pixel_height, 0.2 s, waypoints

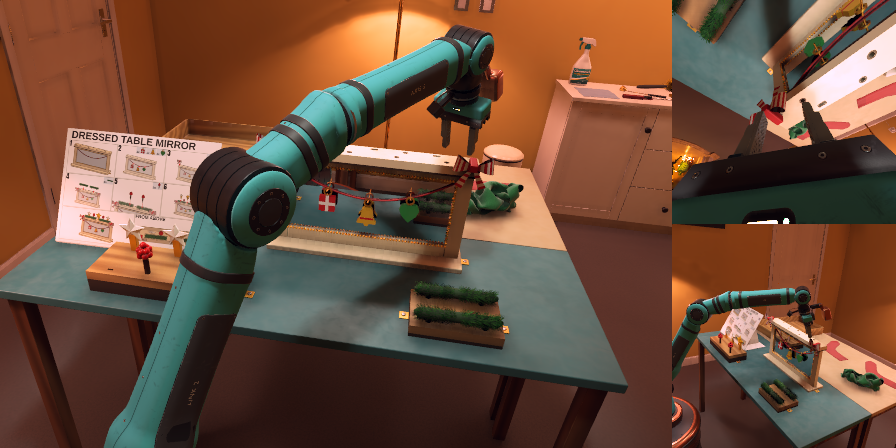R 296 390 1057, 15 95 26, -80 -3 60, 50. Base. Camera 739, 3 50 87, 100 -5 0

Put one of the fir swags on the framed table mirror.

R452173303498539504500 B500500500
